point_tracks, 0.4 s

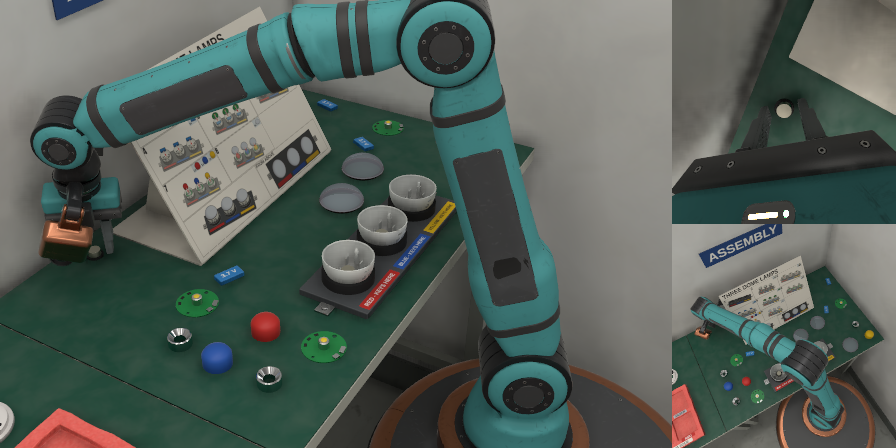R -389 35 1348, -3 74 67, 98 -10 14, 39. Camera 1612, 0 -82 -57
0: (78.8, 187.5, 1.267)
1: (73.3, 246.8, 1.344)
2: (111.0, 243.2, 1.352)

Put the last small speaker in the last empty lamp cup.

0: (78.8, 187.8, 1.268)
1: (80.1, 246.4, 1.346)
2: (104.2, 244.1, 1.351)
